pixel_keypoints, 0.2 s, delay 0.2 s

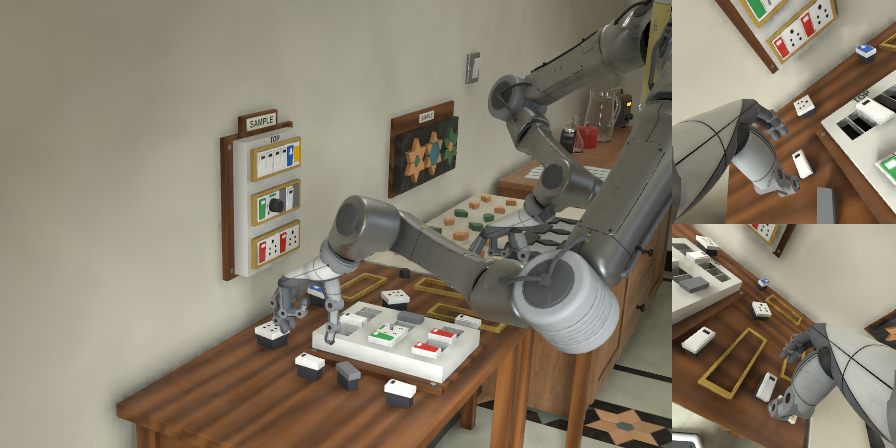R 325 102 1642, -2 96 29, -86 -17 48, 68, tips 12 9 134, 25 93 135, 7 93 136, -11 43 71. L -44 173 1353, -2 96 29, 85 17 -50, 68, tips 12 -9 134, 25 -93 135, 7 -93 135, -11 -43 71. Camera 647, 2 -96 -29

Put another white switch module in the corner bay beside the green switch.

R665489500682581499638567501t500500500i500500500m500499500r500500499 L473556501t500499500i500500500m500500500r500500499
